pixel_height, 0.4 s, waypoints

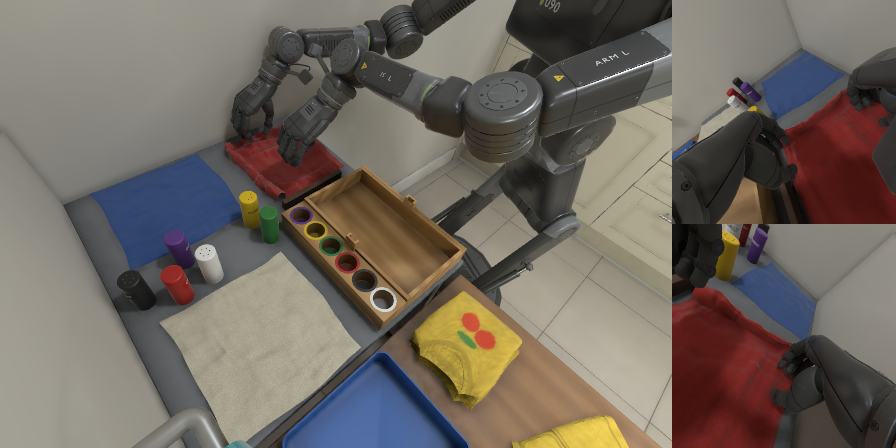R -156 569 737, -1 100 -1, -76 -1 -65, 32, tips 15 23 124, 21 70 125, 4 70 125, -13 71 122, -28 73 109. L -44 514 614, -7 99 10, 80 0 60, 32, tips 15 -24 124, 21 -71 125, 4 -70 126, -13 -71 122, -27 -73 109. Base. Camera 608, 6 78 62, 100 -8 0

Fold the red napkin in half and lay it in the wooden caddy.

R257135031500500500499t500501500i500500500m500500500r500500500l500499500 L297150094500500500501t500500500i500500500m500500500r500500500l500501500 B500500500
